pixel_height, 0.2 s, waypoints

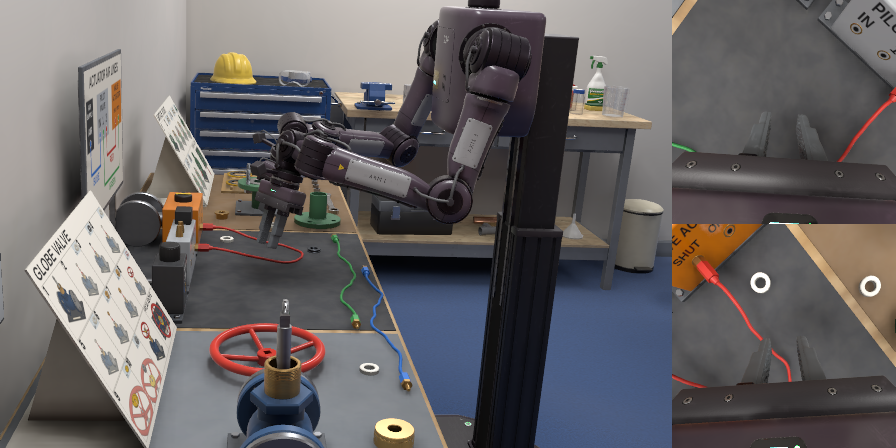R -141 522 1961, -27 95 15, 49 0 87, 29. L -118 522 1666, -24 95 -20, -64 -1 76, 29. Base. Camera 627, 2 28 96, 100 -5 0

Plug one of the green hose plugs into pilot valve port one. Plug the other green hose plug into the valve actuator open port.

R279206100500519500500 L281247099500482499500 B500500500
